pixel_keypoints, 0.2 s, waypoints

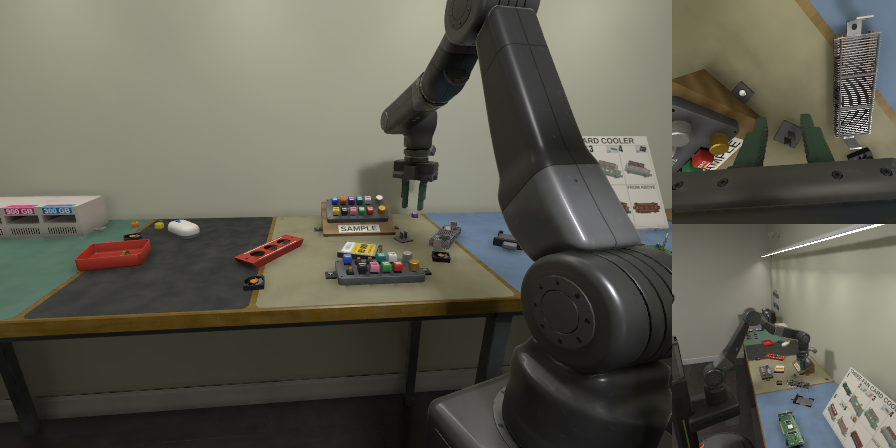R 214 -54 922, -1 95 31, 83 18 -53, 34. Base. Camera 323, 1 -95 -31

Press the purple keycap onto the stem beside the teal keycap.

R580402553568462547586465556
